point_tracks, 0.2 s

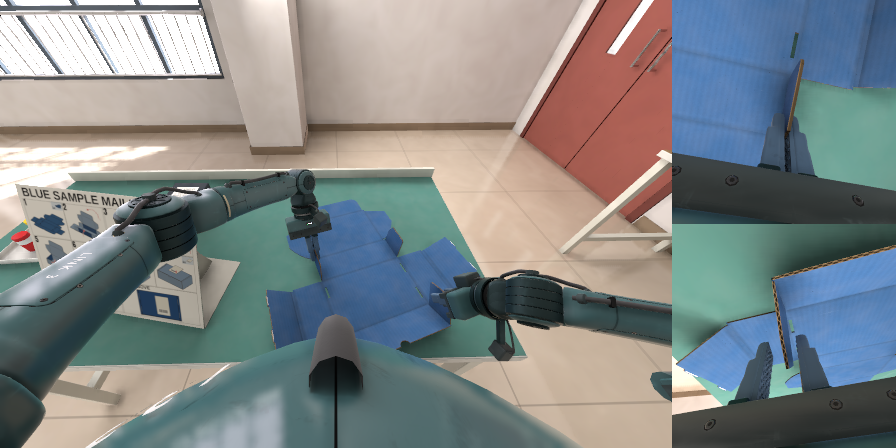R 246 164 528, -17 26 95, -94 24 -23, 26. L -59 88 643, 14 91 38, -94 24 -22, 2. Base. Head 0 46. Camera 565, 0 -70 -72
0: (483.5, 297.0, 0.414)
1: (450.8, 291.5, 0.533)
2: (434.0, 297.7, 0.522)
10: (305.7, 214.6, 0.597)
11: (310.0, 255.5, 0.641)
12: (317.7, 253.4, 0.646)
base: (0.000, 0.000, 0.000)
head: (0.000, 0.801)

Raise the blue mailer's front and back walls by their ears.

0: (492.5, 313.7, 0.404)
1: (453.6, 294.1, 0.526)
2: (436.6, 300.4, 0.515)
10: (305.8, 214.8, 0.598)
11: (310.5, 255.5, 0.641)
12: (317.4, 253.6, 0.646)
